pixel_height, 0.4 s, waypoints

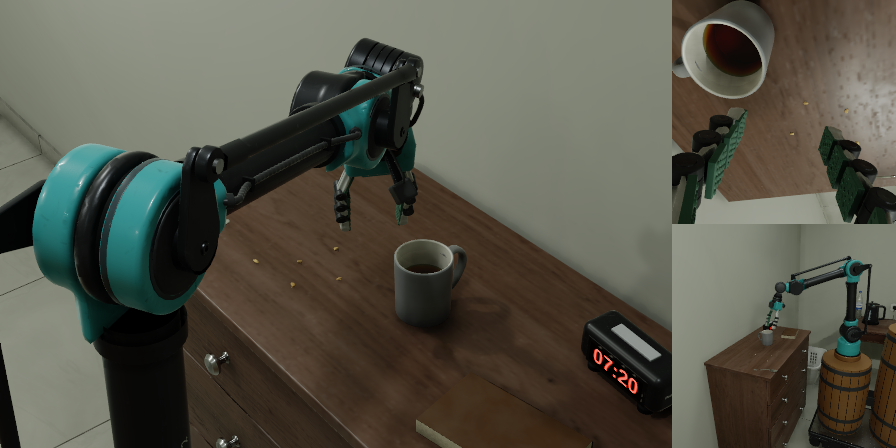R 23 822 1161, -4 95 32, -99 0 -14, 62. Camera 988, -2 58 81, 100 3 0

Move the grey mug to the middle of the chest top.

R338198168500444501478
